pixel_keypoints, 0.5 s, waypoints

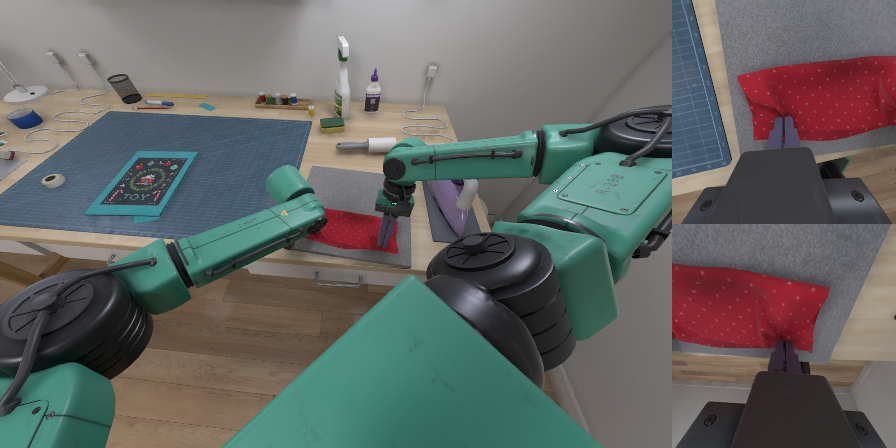R 122 46 599, -11 80 59, 97 20 -10, 2. L -57 13 624, 11 33 94, 97 15 -17, 2. Camera 1404, 0 -59 -81

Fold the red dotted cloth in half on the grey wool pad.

R561469508542524508556530505 L463482512481508507467505512
